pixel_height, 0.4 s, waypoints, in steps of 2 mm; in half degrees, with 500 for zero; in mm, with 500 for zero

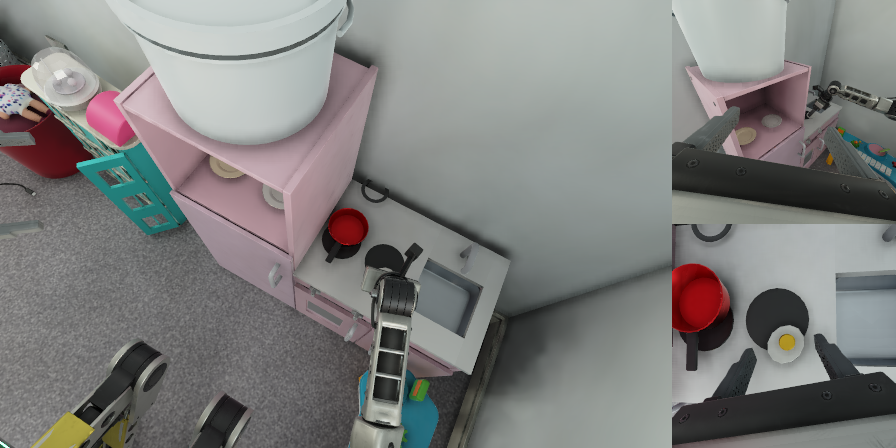R 183 801 224, 13 90 42, 96 0 -29, 76. L -368 445 241, 93 23 29, 25 22 -94, 110. Camera 1331, 8 91 40, 100 -8 0

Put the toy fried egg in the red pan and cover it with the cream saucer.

R384276258500518500500 L025181443
